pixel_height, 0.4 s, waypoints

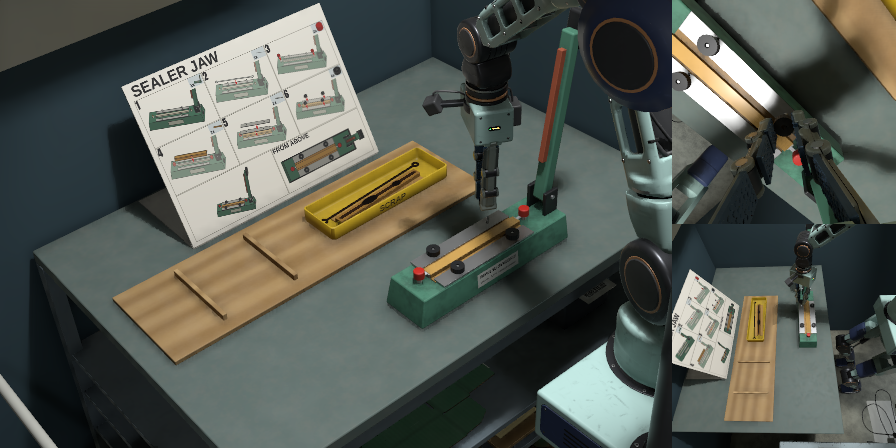R 163 1028 1379, 0 100 0, -15 0 99, 21. Base. Camera 1151, -5 61 79, 100 8 0

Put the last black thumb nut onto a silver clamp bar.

R486196114500500500490 B500500500
